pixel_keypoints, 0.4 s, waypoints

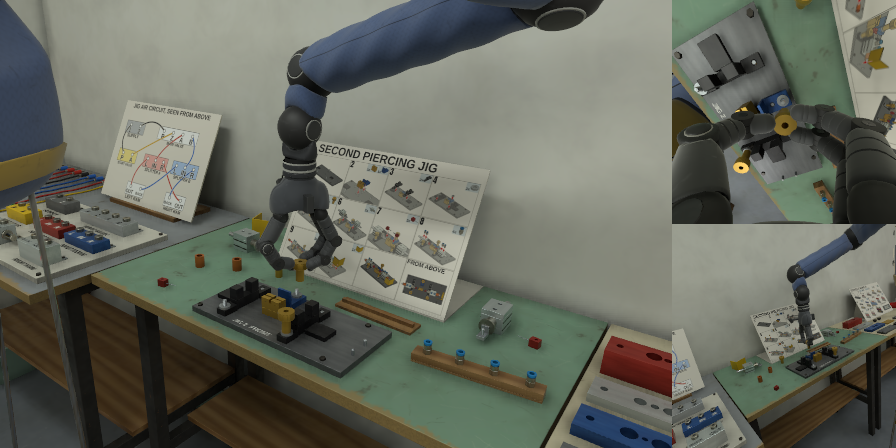R -69 81 1050, -3 94 34, 90 -13 43, 16, tips 0 -21 158, 15 17 160, -15 18 160. Base. Camera 521, 2 -94 -34

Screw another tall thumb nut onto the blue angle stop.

R461483511455573514465570508t500506498i500496498m500493497 B500500500
